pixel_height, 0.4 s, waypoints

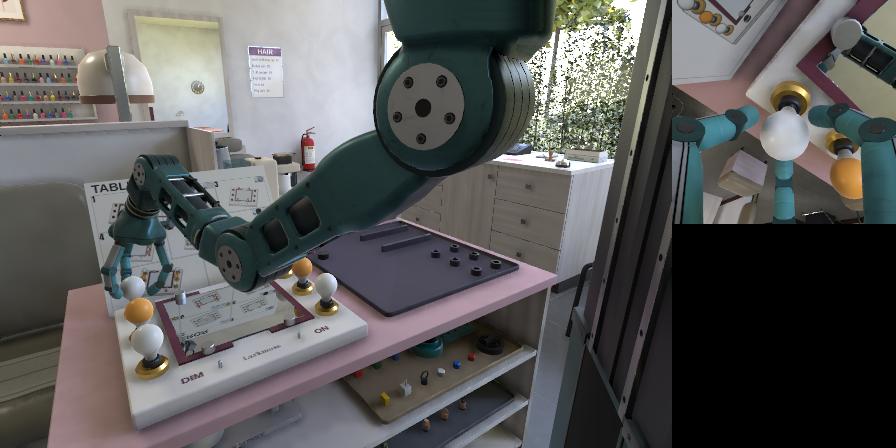R -404 336 674, -19 97 -18, 69 0 -72, 52, tips 0 -34 152, 30 17 152, -30 17 152. Base. Camera 427, -1 30 95, 100 2 0

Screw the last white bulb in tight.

R131286091499500500492t500504500i496498500m504498500 B500500500
